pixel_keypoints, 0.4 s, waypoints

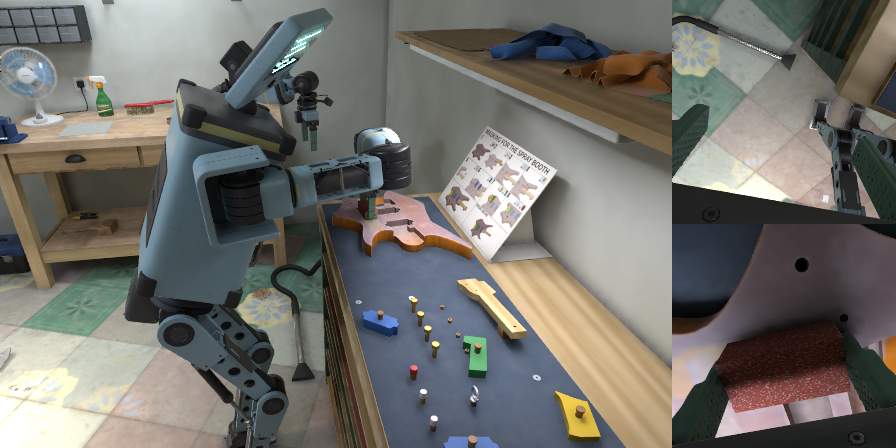R 97 -46 1470, 2 89 46, -22 -45 87, 79. L -94 -291 1690, 3 88 46, 31 44 -85, 110. Base. Camera 711, -2 -89 -46

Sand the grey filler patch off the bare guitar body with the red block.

R537439460541506464533486460 L471327500478385500468370500 B500500500
